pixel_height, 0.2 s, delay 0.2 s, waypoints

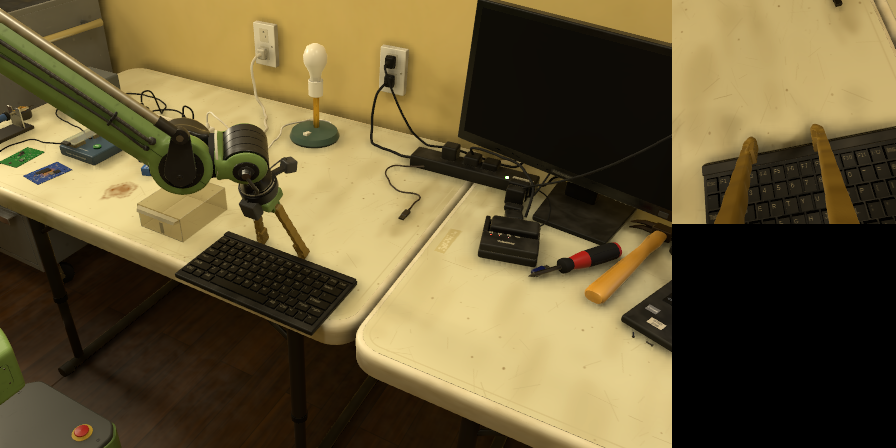R -103 731 1000, 18 94 30, 86 0 -51, 80. Camera 751, 0 56 83, 100 0 0

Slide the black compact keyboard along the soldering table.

R281239030500500500497
